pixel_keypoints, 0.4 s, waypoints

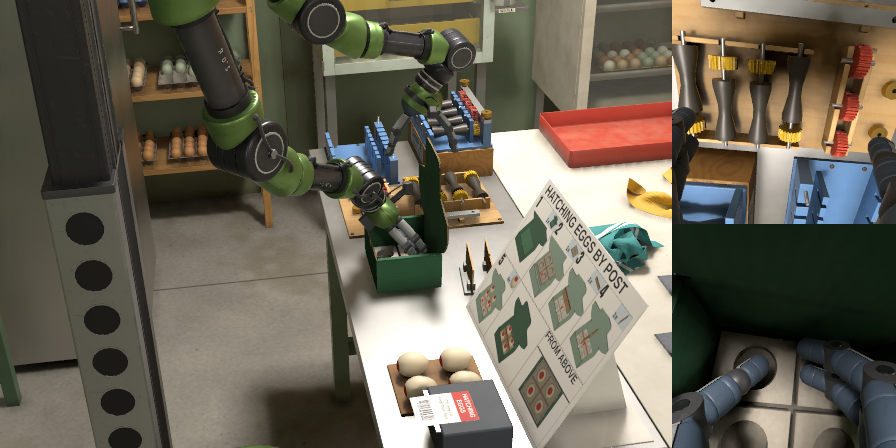R 162 51 1988, 62 68 38, 29 25 -92, 22, tips 0 -20 146, 12 19 146, -12 19 146. L 195 -174 2169, 4 87 48, -99 10 -10, 126, tips 0 75 145, 12 -74 147, -12 -74 147. Base. Camera 1051, -4 -87 -48

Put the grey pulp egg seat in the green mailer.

R542476500571529504582541495t500491500i500509500m500512501 L584311500553389500615380500 B500500500
